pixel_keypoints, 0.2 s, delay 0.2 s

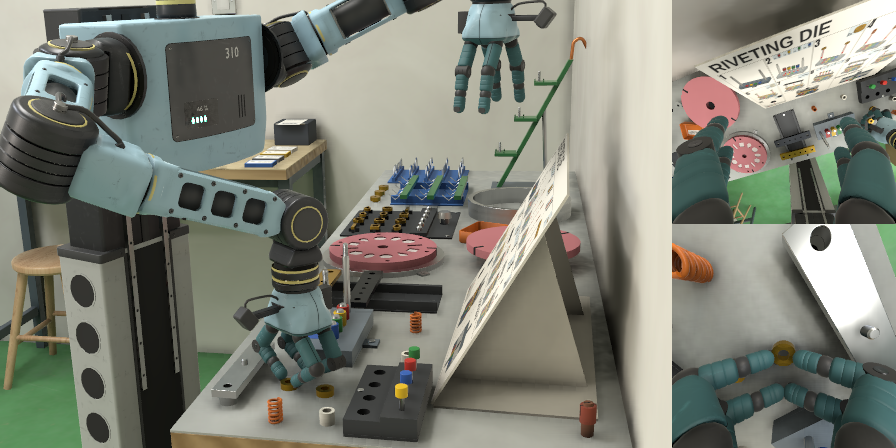R -45 207 1126, 3 97 25, -66 -17 73, 15, tips 19 -16 109, 19 15 108, -19 7 109, -19 -8 109. L 223 -181 1257, 3 97 26, -54 23 -81, 112, tips 19 66 131, 19 -66 131, -19 -66 131, -19 66 131. Base. Camera 1302, -4 -97 -25

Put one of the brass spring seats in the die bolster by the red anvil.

R460590497469726502459719492t500505498i500495498m500496497r500504497 L653184500 B500500500
